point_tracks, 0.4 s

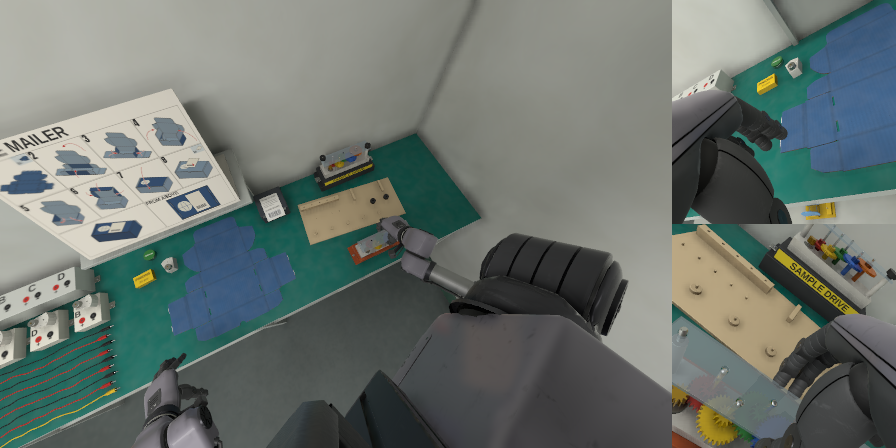R 190 44 871, -1 37 93, -43 -84 33, 43, tips 15 17 125, 23 75 125, 5 75 125, -12 43 56, -28 40 50. L -397 417 614, 0 36 93, 74 62 -24, 96, tips 15 12 123, 26 -105 124, 5 -106 125, -16 -106 122, -40 -102 103. Base. Camera 1729, 0 -36 -93
0: (391.5, 222.9, 0.760)
1: (388.0, 241.4, 0.861)
2: (380.0, 227.5, 0.882)
3: (0.015, 0.017, 0.125)
4: (0.023, 0.075, 0.125)
5: (0.005, 0.075, 0.125)
6: (-0.012, 0.043, 0.056)
7: (-0.028, 0.040, 0.050)
10: (158.0, 389.5, 0.502)
11: (202.9, 392.1, 0.600)
12: (178.1, 358.7, 0.628)
13: (0.015, 0.012, 0.123)
14: (0.026, -0.105, 0.124)
15: (0.005, -0.106, 0.125)
16: (-0.016, -0.106, 0.122)
17: (-0.040, -0.102, 0.103)
base: (0.000, 0.000, 0.000)

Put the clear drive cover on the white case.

0: (391.3, 223.3, 0.763)
1: (386.9, 240.0, 0.866)
2: (380.7, 229.4, 0.882)
3: (0.016, 0.036, 0.121)
4: (0.022, 0.066, 0.124)
5: (0.005, 0.066, 0.123)
